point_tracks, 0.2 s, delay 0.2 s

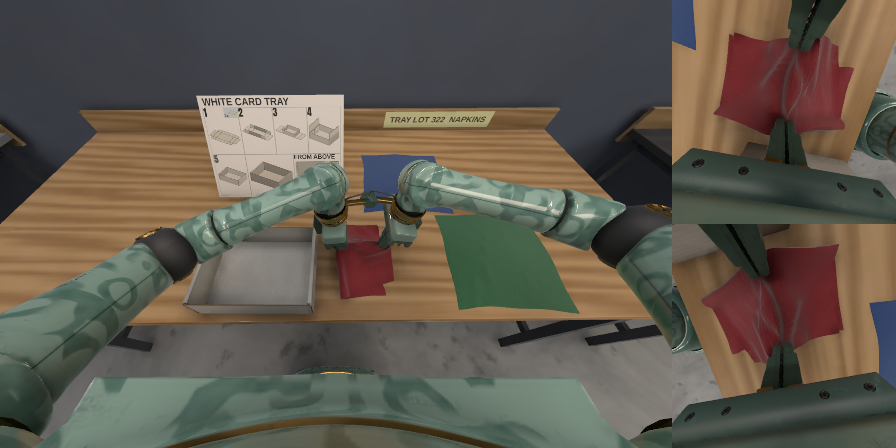R 122 46 574, -18 57 80, 1 -81 59, 2. L 14 51 570, 17 58 80, 0 81 -59, 2. Base. Head 0 54. Camera 570, 0 -58 -81
0: (402.5, 212.4, 0.478)
1: (383.1, 244.8, 0.567)
2: (382.1, 237.4, 0.580)
10: (332.0, 214.4, 0.475)
11: (340.7, 246.9, 0.564)
12: (340.5, 239.5, 0.577)
base: (0.000, 0.000, 0.000)
head: (0.001, 0.948)

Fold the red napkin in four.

0: (402.3, 212.4, 0.478)
1: (383.0, 245.1, 0.567)
2: (382.0, 237.4, 0.580)
10: (331.9, 214.7, 0.476)
11: (340.5, 247.3, 0.565)
12: (340.4, 239.6, 0.578)
